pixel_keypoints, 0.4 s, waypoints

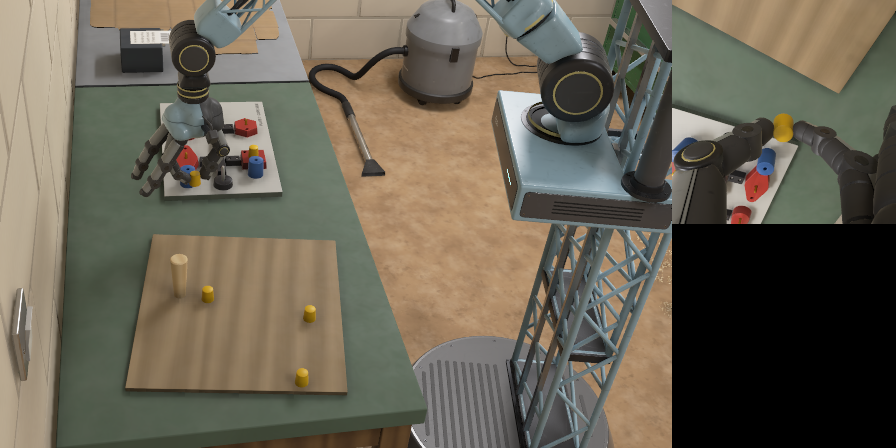R -288 -106 1800, -8 79 61, -89 22 -40, 18, tips 0 -22 176, 30 111 168, 0 19 178, -30 111 168. Base. Camera 2031, 9 -79 -61

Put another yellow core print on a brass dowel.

R350302580357371576346374579t500503500i500505496m500495498r500501500 B500500500
